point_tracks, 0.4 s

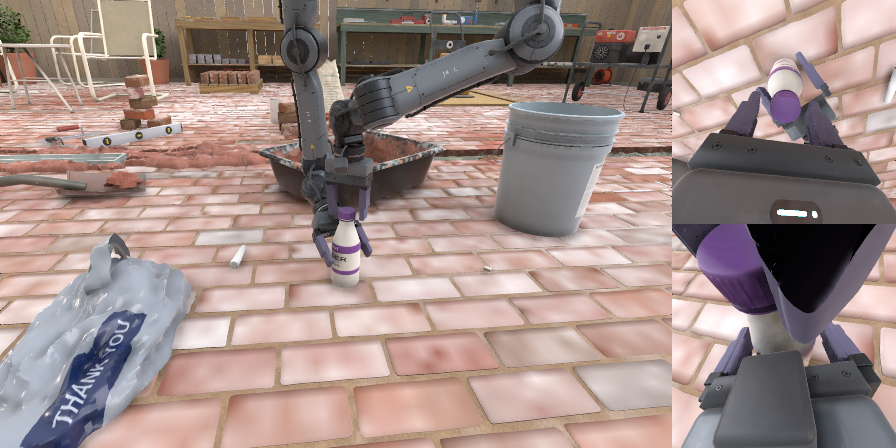R 30 74 873, 39 79 -48, -89 19 -42, 94. L 27 -29 833, -1 90 43, -92 -17 35, 64. Base. Camera 522, 1 -90 -43
0: (328.5, 215.1, 0.930)
1: (368.0, 249.0, 0.897)
2: (326.2, 259.6, 0.849)
10: (348.1, 158.5, 0.782)
11: (329.9, 207.2, 0.848)
12: (364.3, 213.1, 0.819)
base: (0.000, 0.000, 0.000)

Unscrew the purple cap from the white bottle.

0: (328.2, 215.1, 0.929)
1: (360.7, 250.9, 0.888)
2: (333.5, 257.7, 0.857)
10: (347.9, 158.7, 0.781)
11: (337.3, 208.4, 0.841)
12: (355.3, 211.7, 0.826)
